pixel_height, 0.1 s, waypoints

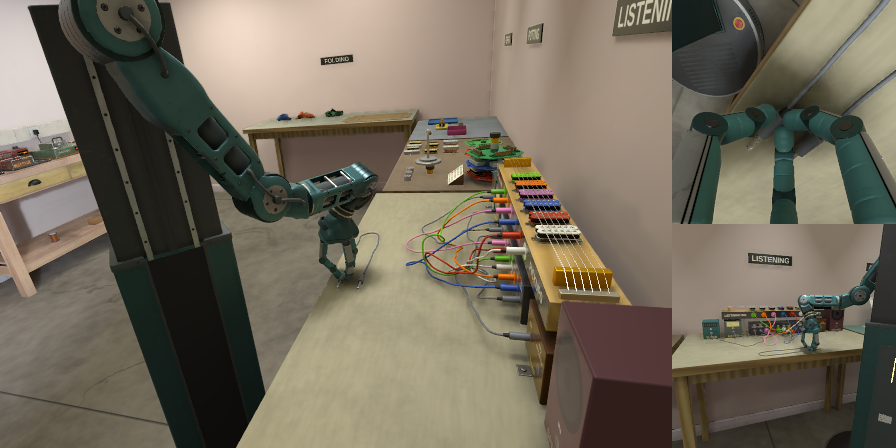R -25 489 863, 6 99 -8, 99 -7 -12, 6, tips 0 -17 152, 7 4 149, -8 5 150. Base. Camera 505, -4 38 92, 100 10 0

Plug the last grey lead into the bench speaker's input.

R344270021500501499494t500520490i484490488m519489485 B500500500
